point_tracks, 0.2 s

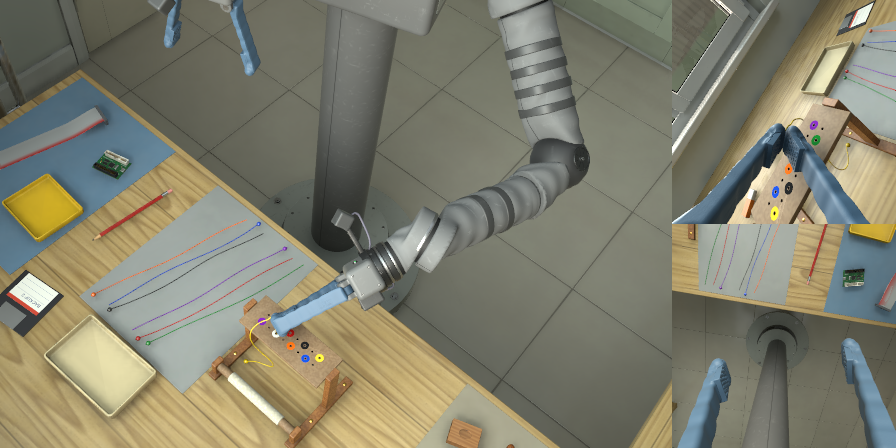R -194 -270 1124, -7 55 83, -93 -34 15, 124. L -80 148 1073, -87 50 -1, -4 -5 100, 0. Camera 1937, 7 -55 -83
0: (204.5, -13.5, 1.024)
1: (252.9, 64.1, 1.113)
2: (169.8, 35.8, 1.135)
10: (350.8, 281.9, 1.074)
11: (281.3, 320.9, 1.083)
12: (280.8, 323.4, 1.063)

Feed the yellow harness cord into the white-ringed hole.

10: (351.1, 283.3, 1.075)
11: (281.8, 322.0, 1.086)
12: (281.2, 325.1, 1.062)
